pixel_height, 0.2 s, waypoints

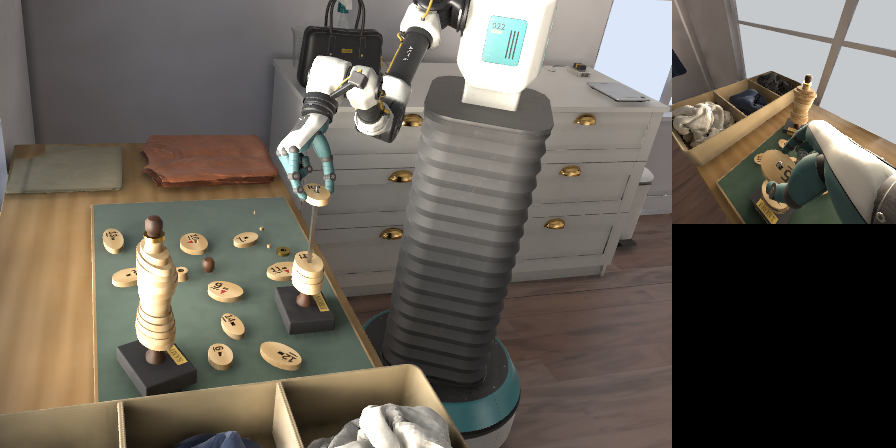R 20 538 1118, 32 86 -39, -77 0 -64, 29, tips 17 15 124, 15 72 125, 7 46 63, -10 43 55, -22 42 50. Base. Camera 822, 5 47 88, 99 -11 0

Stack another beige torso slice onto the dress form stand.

R311207248500500500485t501525495i503476493m500500499r500500500l500500500 B500500500
